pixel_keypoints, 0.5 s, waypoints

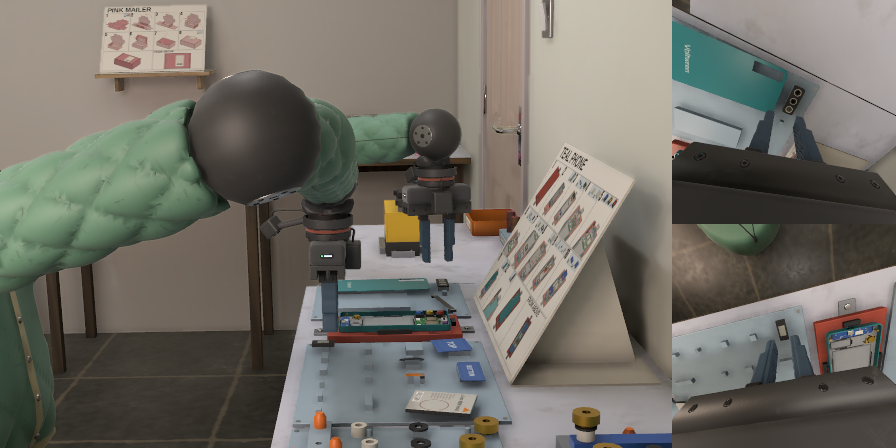R -8 137 1409, 2 98 19, 4 -19 98, 20. L 176 53 1723, 3 99 14, 99 -5 16, 28. Camera 1269, -3 -98 -19

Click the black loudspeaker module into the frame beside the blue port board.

R488542503489671503490658503 L598442500
